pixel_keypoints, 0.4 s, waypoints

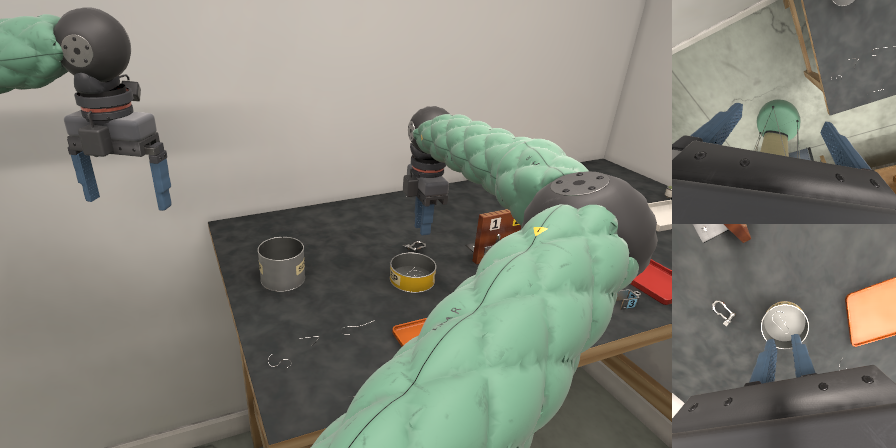R 183 3 1035, 0 88 47, 22 46 -86, 22. L -304 -41 715, 0 88 47, 97 11 -22, 110. Camera 631, -1 -88 -47

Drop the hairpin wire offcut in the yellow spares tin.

done
